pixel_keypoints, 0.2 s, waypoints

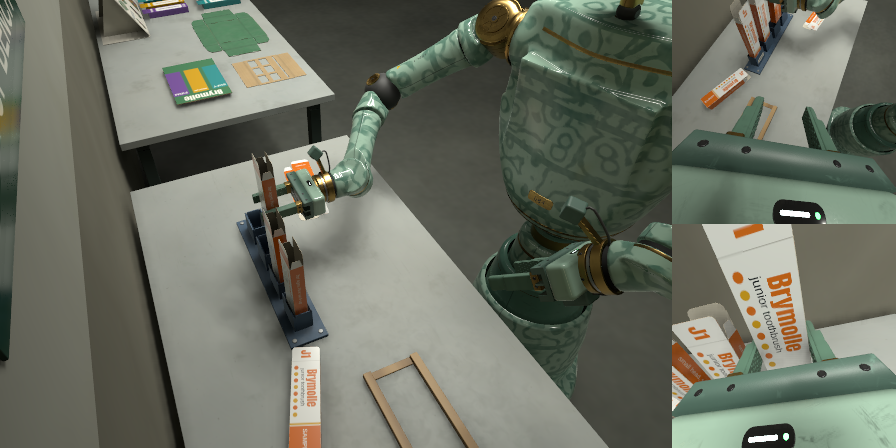R -153 -36 1035, -92 31 -25, -40 -63 67, 52. L 258 75 729, -56 15 81, 77 -27 58, 55. Base. Camera 847, -2 -73 -68

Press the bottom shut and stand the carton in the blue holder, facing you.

R472455500424495502414466498 L752565500 B500500500
